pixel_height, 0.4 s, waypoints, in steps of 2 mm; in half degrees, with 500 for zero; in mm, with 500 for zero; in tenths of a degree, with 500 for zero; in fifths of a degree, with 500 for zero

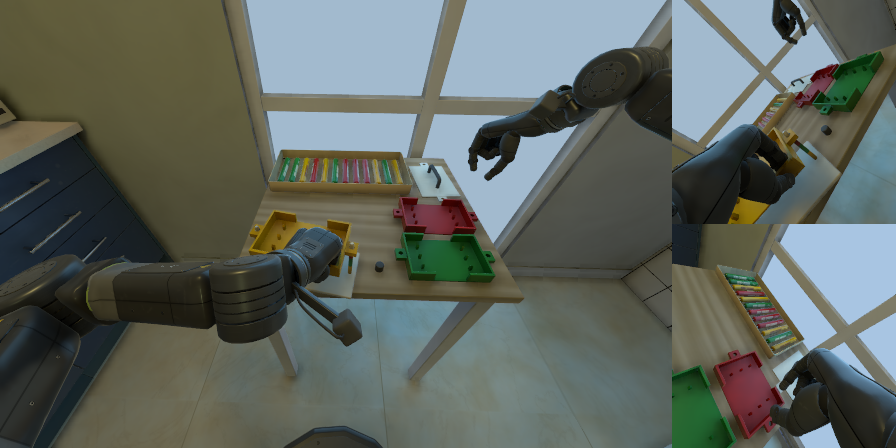R 320 277 454, 0 100 0, -44 0 90, 12, tips 15 28 124, 15 65 125, 6 44 74, -10 40 66, -22 40 60. L -13 377 264, 5 95 31, -46 30 -84, 0, tips 15 -39 124, 19 -55 126, 5 -52 125, -12 -49 122, -27 -51 109. Base. Head -3 35. Camera 1271, 1 70 71, 100 -1 0

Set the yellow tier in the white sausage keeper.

R481169497500500500501t500500500i500500500m500500500r500500499l500500500 L327279429500500499499t497472487i501521490m500507496r501505497l500499500 B500500500 E500499
